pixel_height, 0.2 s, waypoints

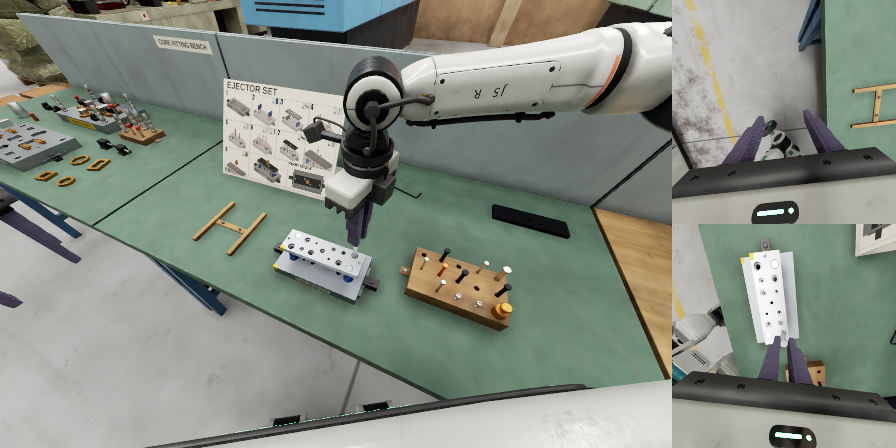R 42 351 277, 1 100 2, 62 -2 78, 14. L -474 325 174, 0 100 0, 39 0 92, 72. Base. Head -7 49. Camera 496, 0 75 66, 100 0 0

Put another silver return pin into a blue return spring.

R356235143500500500486 L039275171 B500500500
